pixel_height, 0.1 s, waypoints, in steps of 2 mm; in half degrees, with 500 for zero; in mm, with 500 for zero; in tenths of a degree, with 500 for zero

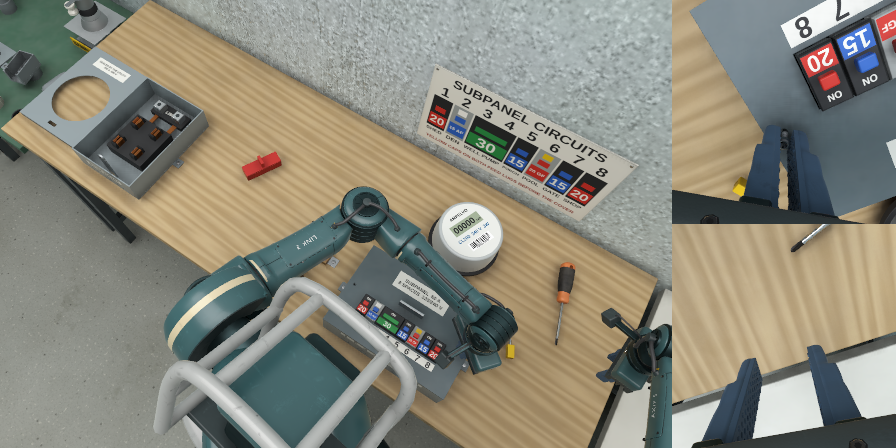R 554 1019 160, 0 100 1, 65 -1 76, 36. L 278 1056 199, 0 100 1, -28 -1 96, 8. Base. Camera 1977, 1 91 42, 100 -1 0

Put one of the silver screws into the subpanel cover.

R608366479 L462350456499499499493 B500500500
